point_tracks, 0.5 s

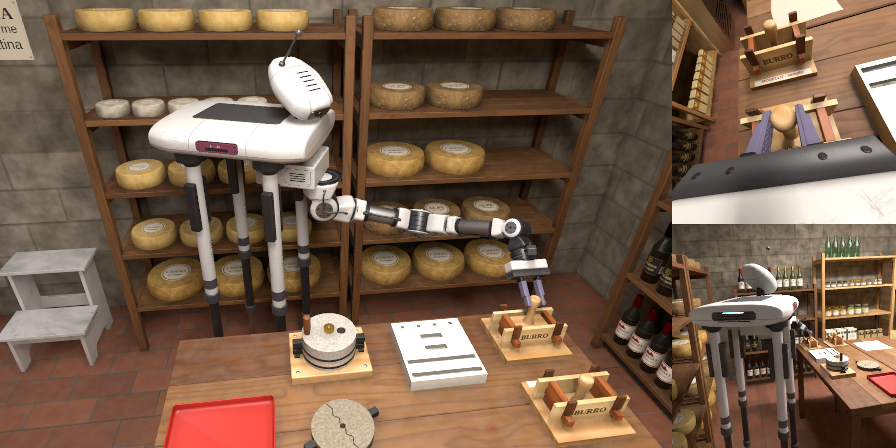R 569 224 1244, 9 93 -35, -99 5 -12, 31. Base. Camera 951, 1 -87 -50
0: (523.7, 260.9, 1.286)
1: (542.1, 300.6, 1.247)
2: (525.5, 301.9, 1.241)
base: (0.000, 0.000, 0.000)

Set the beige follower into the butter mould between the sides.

0: (522.8, 264.7, 1.293)
1: (536.1, 304.7, 1.252)
2: (529.4, 305.2, 1.250)
